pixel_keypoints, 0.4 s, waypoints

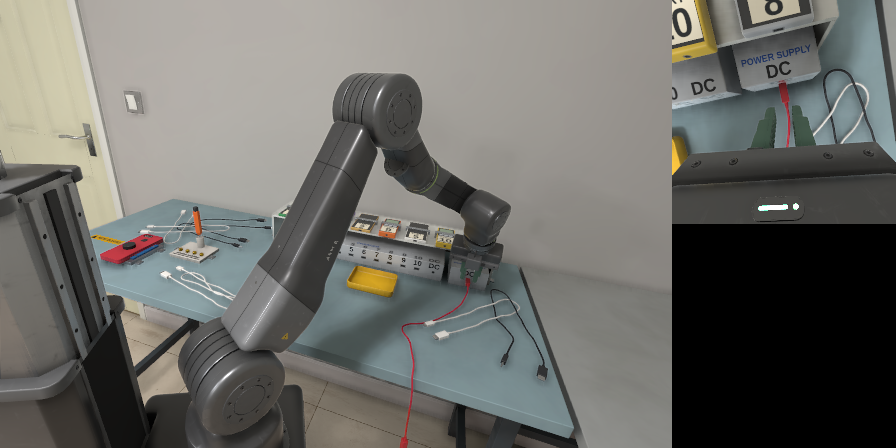R 351 135 845, 12 71 69, 89 22 -39, 20. Base. Camera 505, 5 -92 -40

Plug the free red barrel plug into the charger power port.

R624530461615575462633589434 B500500500
